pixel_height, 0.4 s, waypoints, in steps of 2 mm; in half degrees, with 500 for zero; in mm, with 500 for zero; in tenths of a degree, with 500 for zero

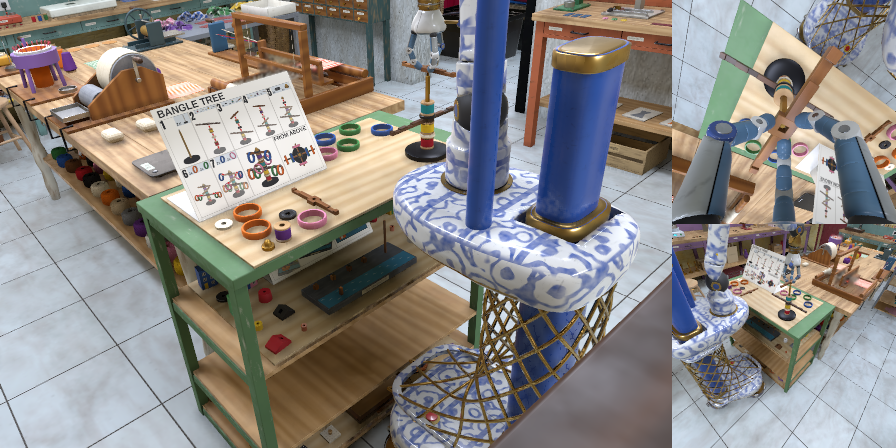R 223 433 1550, -1 100 1, -75 0 -66, 27, tips 0 -20 146, 19 11 146, -19 11 146. Base. Camera 1560, -4 51 86, 100 7 0

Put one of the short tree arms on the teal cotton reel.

R427076547500500500485t500512494i485492493m515490492 B500500500
